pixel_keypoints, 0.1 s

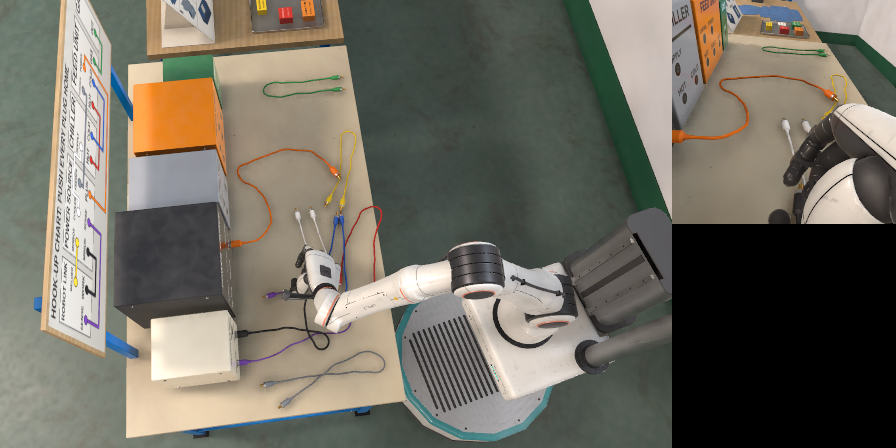R -118 146 1662, -47 23 85, 21 -91 36, 15, tips 24 41 154, 24 93 156, 9 61 105, -14 57 94, -30 55 84. Base. Camera 1683, 3 -38 -93

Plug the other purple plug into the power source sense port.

R471563501452587498452574496t501501499i501496499m500500499r500500499l500500499
